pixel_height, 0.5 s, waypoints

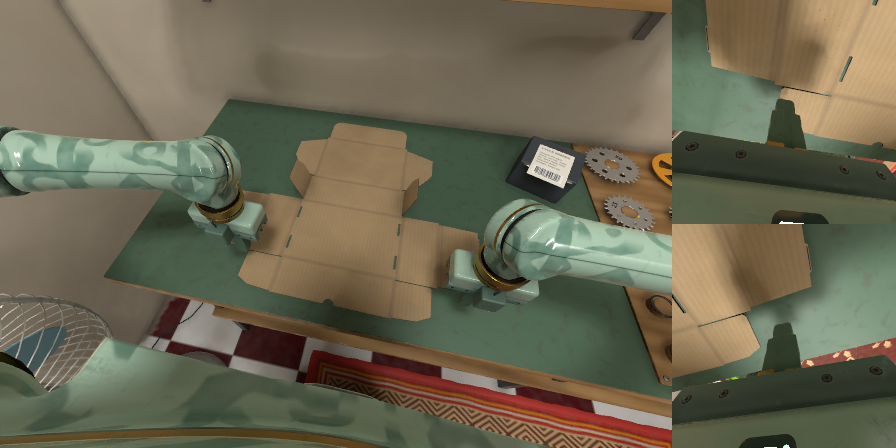R 227 483 162, 3 100 0, 96 -3 -27, 0. L -180 479 268, -2 100 1, 97 2 -25, 0. Base. Head 12 57. Camera 529, 0 84 55, 100 0 0

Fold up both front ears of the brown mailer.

R456300038500498500501 L238248042500500500500 B500500500 E501500
